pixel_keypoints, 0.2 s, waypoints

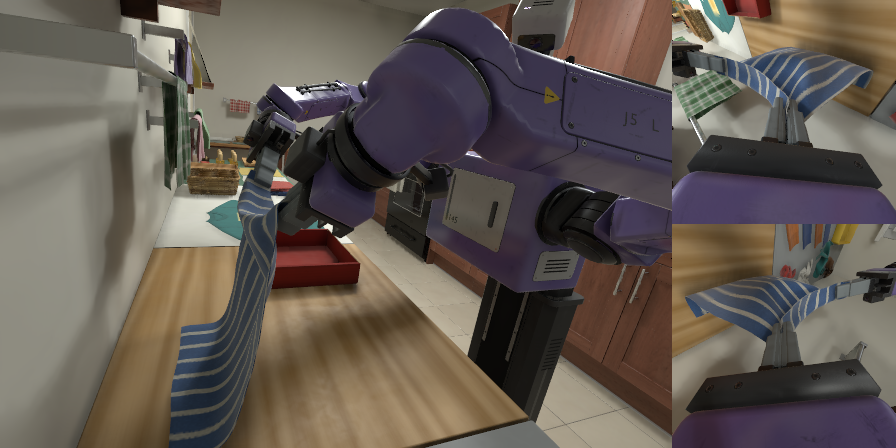R -121 -71 572, -4 78 -62, 58 -49 -65, 2. L -52 -7 380, -58 38 72, -12 84 -54, 6. Base. Camera 393, 11 -95 -30

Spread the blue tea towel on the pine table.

R440372506428446505433436511 L524415514456510516460486509 B500500500
